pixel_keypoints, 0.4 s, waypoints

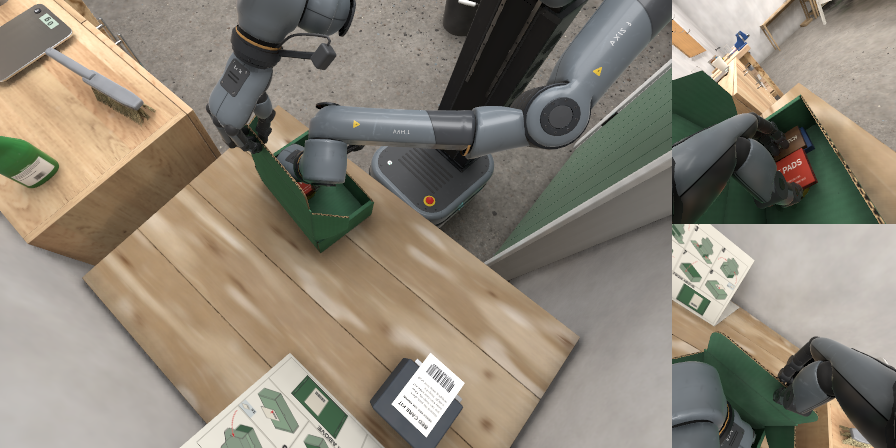R -128 -135 556, 5 31 95, -73 66 -18, 0, tips 17 38 123, 24 53 124, 6 52 125, -13 51 121. L -75 -109 793, 4 36 93, 72 64 -28, 52, tips 17 -12 124, 27 -81 125, 6 -80 124, -16 -81 121. Base. Camera 754, -2 -34 -94

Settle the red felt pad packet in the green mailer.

R395299497425369498416380498t502515495i499492497m500494497r500498499 L462390499482449498458418501t500500500i500500500m500500500r500501500 B500500500
